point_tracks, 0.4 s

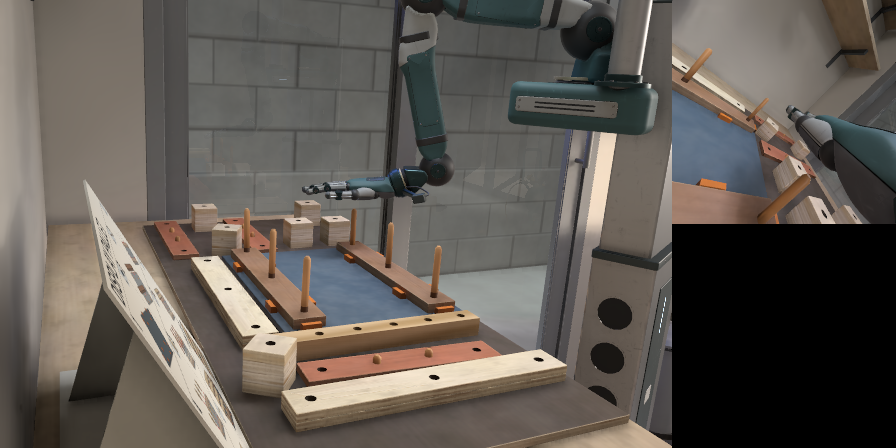R 13 -4 1367, -51 82 24, -85 -52 -5, 29, tips 55 104 74, 27 143 97, 4 154 102. Base. Camera 414, 5 -97 -24
0: (369.6, 175.3, 1.338)
1: (350.5, 226.9, 1.368)
2: (331.4, 215.3, 1.366)
3: (0.055, 0.104, 0.074)
4: (0.027, 0.143, 0.097)
5: (0.004, 0.154, 0.102)
base: (0.000, 0.000, 0.000)

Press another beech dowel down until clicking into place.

0: (388.9, 176.8, 1.268)
1: (368.4, 231.8, 1.292)
2: (348.1, 220.2, 1.282)
3: (0.055, 0.103, 0.074)
5: (0.004, 0.153, 0.102)
